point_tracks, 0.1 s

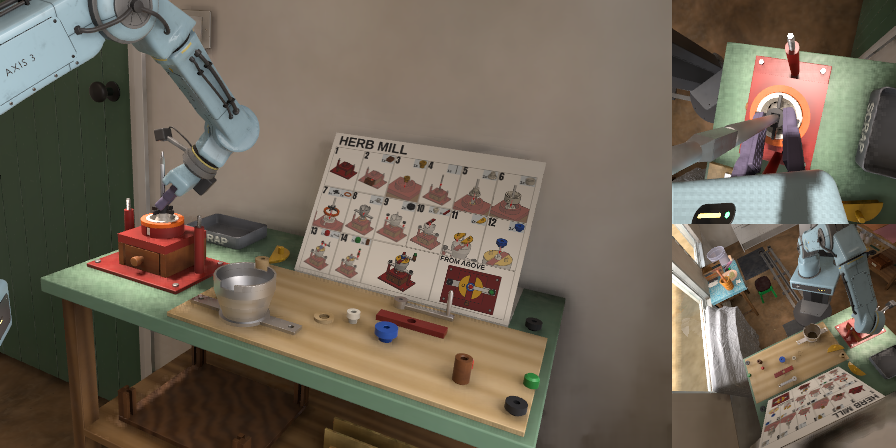R -324 -47 1050, -70 66 27, 9 -29 95, 19. Base. Camera 429, 7 -95 -30
0: (205.8, 155.2, 1.018)
1: (162.4, 201.4, 1.032)
2: (170.2, 196.3, 1.069)
base: (0.000, 0.000, 0.000)

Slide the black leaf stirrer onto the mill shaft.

0: (205.7, 156.8, 1.019)
1: (160.8, 203.9, 1.026)
2: (171.5, 196.8, 1.077)
